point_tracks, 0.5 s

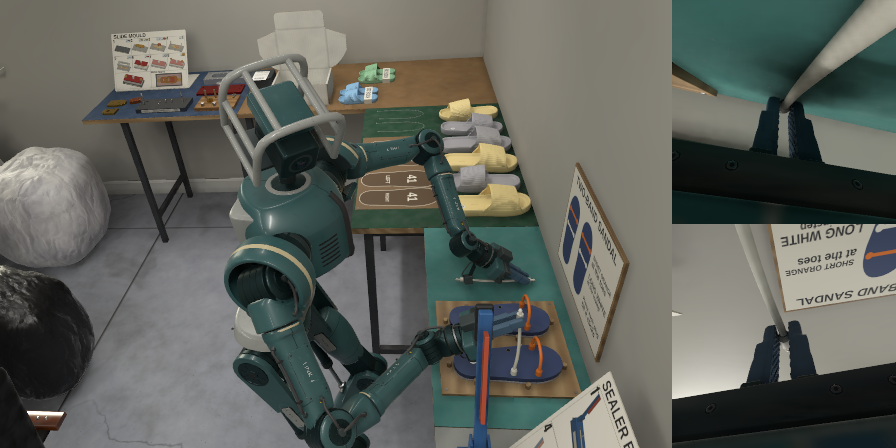R 386 203 1156, 86 -37 -36, 11 -54 83, 11. L 525 151 1520, 86 46 21, 12 -59 80, 11. Base. Camera 1088, -9 -80 -60
0: (463.7, 335.3, 1.199)
1: (518.1, 323.6, 1.143)
2: (515.6, 313.5, 1.169)
10: (488.6, 257.7, 1.494)
11: (522.0, 273.3, 1.533)
12: (523.8, 280.7, 1.508)
base: (0.000, 0.000, 0.000)

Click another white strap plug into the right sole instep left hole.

0: (464.3, 329.9, 1.205)
1: (516.2, 308.9, 1.180)
2: (514.2, 306.9, 1.199)
10: (490.9, 241.2, 1.431)
11: (519.3, 263.0, 1.480)
12: (523.3, 265.5, 1.461)
